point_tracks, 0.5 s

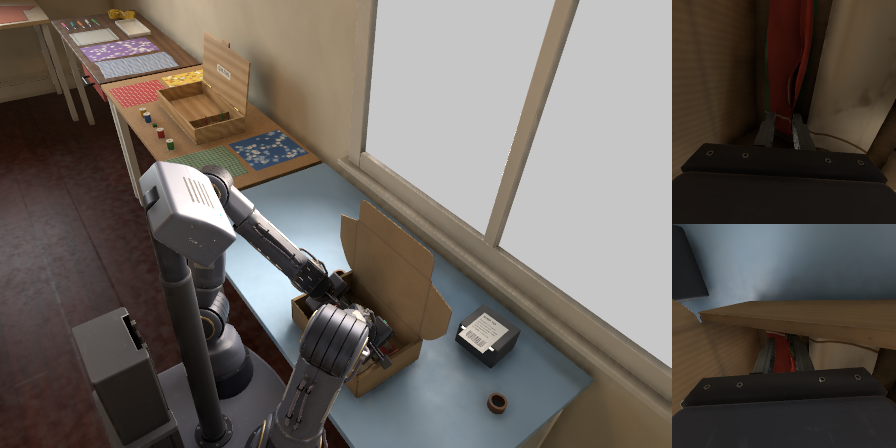R 122 330 1249, 39 49 78, -71 70 -8, 24. L 15 235 1360, 39 48 78, -71 70 -8, 24. Base. Camera 1070, 3 -78 -63
0: (366.5, 336.2, 1.155)
1: (388.0, 344.1, 1.251)
2: (376.0, 356.3, 1.247)
10: (323.1, 290.4, 1.266)
11: (334.9, 311.9, 1.358)
12: (346.0, 300.8, 1.361)
base: (0.000, 0.000, 0.000)

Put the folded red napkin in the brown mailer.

0: (365.5, 333.1, 1.142)
1: (385.9, 342.9, 1.238)
2: (373.5, 355.0, 1.233)
10: (321.8, 286.9, 1.253)
11: (332.2, 310.1, 1.344)
12: (343.7, 299.1, 1.349)
